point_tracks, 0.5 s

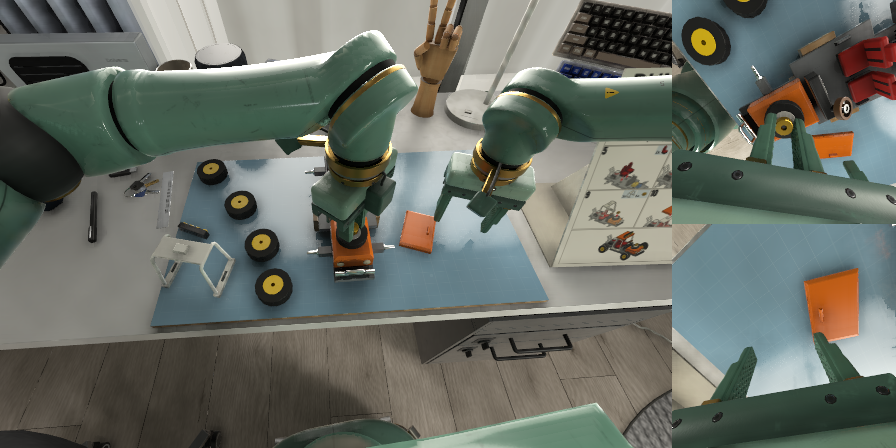R 219 -9 499, 0 56 83, -95 -24 17, 69. L 24 3 423, 0 56 83, 61 -66 44, 19. Base. Head -9 56. Camera 456, 0 -56 -83
0: (492.3, 168.2, 0.400)
1: (488.0, 224.3, 0.492)
2: (435.3, 211.9, 0.507)
10: (355.7, 166.1, 0.324)
11: (358.7, 216.4, 0.432)
12: (343.1, 234.3, 0.414)
base: (0.000, 0.000, 0.000)
head: (-0.163, 0.977)

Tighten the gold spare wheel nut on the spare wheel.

0: (492.5, 167.9, 0.400)
1: (488.1, 224.0, 0.492)
2: (435.4, 211.6, 0.507)
10: (356.1, 165.3, 0.324)
11: (363.3, 227.5, 0.420)
12: (339.2, 221.9, 0.426)
